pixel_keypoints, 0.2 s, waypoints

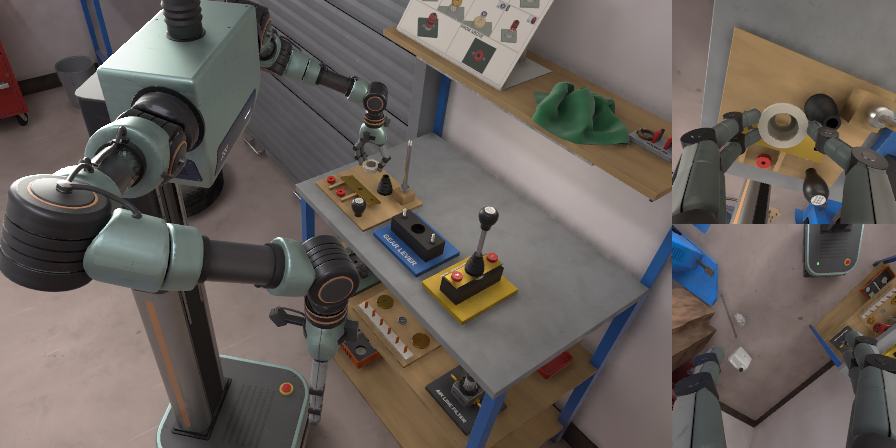R -16 232 887, -2 74 68, 20 -66 72, 126, tips 0 -75 146, 12 74 147, -12 74 147. L 112 -191 1781, -1 73 68, 77 44 -46, 47, tips 0 32 145, 12 -32 147, -12 -31 147. Base. Camera 1152, 2 -74 -68

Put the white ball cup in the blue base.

R489650500 L537364466541421467530408467t500495499i500505499m500505499 B500500500
